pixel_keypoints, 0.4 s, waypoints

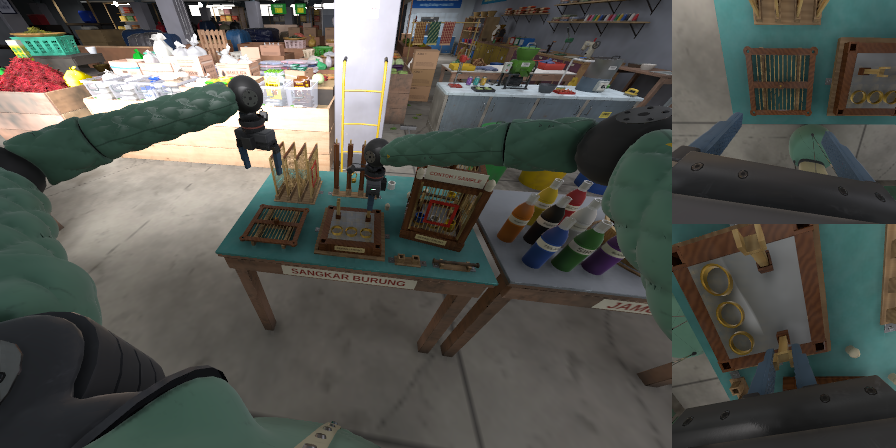R 130 -73 853, -1 74 67, 14 -67 73, 22. L -237 -183 726, 0 74 67, 93 24 -26, 110. Base. Head 21 42. Camera 1383, 0 -74 -67

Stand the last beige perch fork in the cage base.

R537431505533474515533469496 L418358500444420500410410500
